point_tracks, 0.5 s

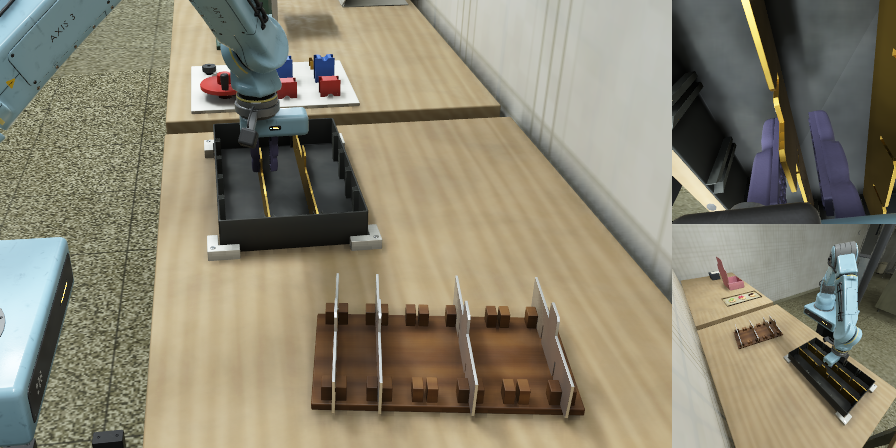R -123 -98 1351, -1 87 50, 99 -7 13, 16. Base. Camera 635, 1 -87 -49
0: (255.8, 92.0, 1.291)
1: (247.3, 163.1, 1.348)
2: (270.0, 161.8, 1.353)
base: (0.000, 0.000, 0.000)

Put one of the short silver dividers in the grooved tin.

0: (252.3, 77.4, 1.278)
1: (242.1, 149.9, 1.335)
2: (268.5, 148.5, 1.341)
